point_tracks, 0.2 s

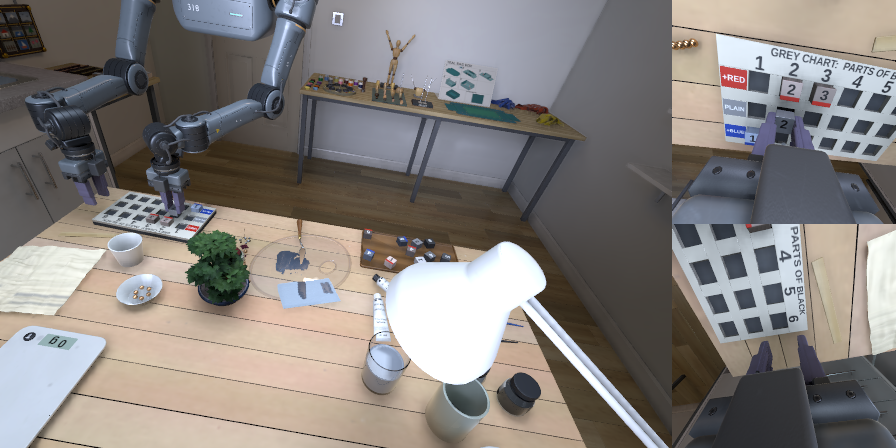R -668 -78 874, -13 79 60, -13 58 -80, 38. L -474 -50 921, -13 79 60, -98 -20 5, 24. Base. Camera 616, 13 -79 -59
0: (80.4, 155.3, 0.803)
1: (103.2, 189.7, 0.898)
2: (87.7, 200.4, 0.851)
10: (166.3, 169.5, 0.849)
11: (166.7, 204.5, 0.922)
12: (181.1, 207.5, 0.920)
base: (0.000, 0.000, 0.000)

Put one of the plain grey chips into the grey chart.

0: (80.4, 155.4, 0.803)
1: (103.3, 189.7, 0.898)
2: (87.7, 200.4, 0.851)
10: (166.3, 170.1, 0.850)
11: (170.6, 205.8, 0.922)
12: (177.1, 207.1, 0.921)
